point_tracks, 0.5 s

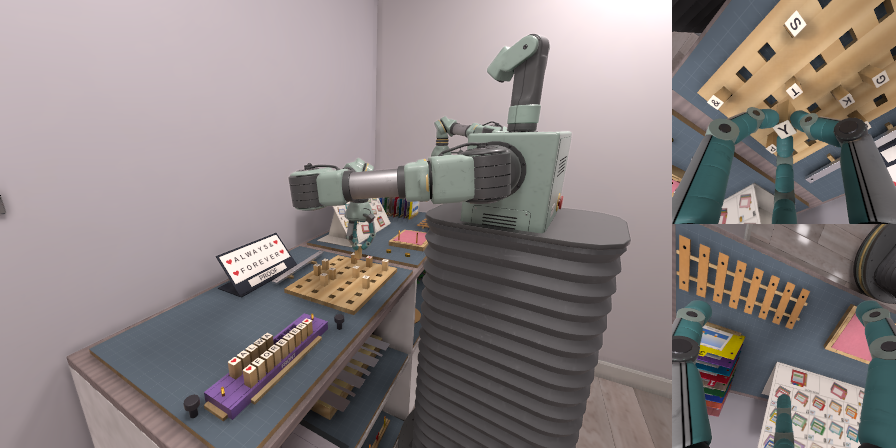R 518 -239 1543, 2 96 28, -64 23 -73, 142, tips 0 -82 147, 71 41 147, -71 41 147. L 76 70 1024, 2 96 28, -67 22 -71, 16, tips 0 16 146, 14 -6 146, -16 -8 146. Base. Camera 492, -2 -96 -28
0: (440.5, 150.6, 1.509)
1: (444.8, 173.4, 1.602)
2: (431.9, 177.1, 1.483)
3: (0.000, -0.082, 0.147)
4: (0.071, 0.041, 0.147)
5: (-0.071, 0.041, 0.147)
10: (358.2, 208.9, 0.990)
11: (354.5, 245.5, 1.011)
12: (361.3, 242.6, 1.037)
13: (0.000, 0.016, 0.146)
14: (0.014, -0.006, 0.146)
15: (-0.016, -0.008, 0.146)
base: (0.000, 0.000, 0.000)

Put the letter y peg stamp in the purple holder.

0: (440.4, 150.4, 1.508)
1: (444.8, 173.3, 1.601)
2: (431.8, 177.0, 1.482)
10: (338.0, 215.7, 0.884)
11: (334.8, 254.8, 0.917)
12: (342.0, 254.9, 0.916)
13: (0.000, 0.012, 0.144)
14: (0.004, -0.003, 0.142)
15: (-0.006, -0.004, 0.142)
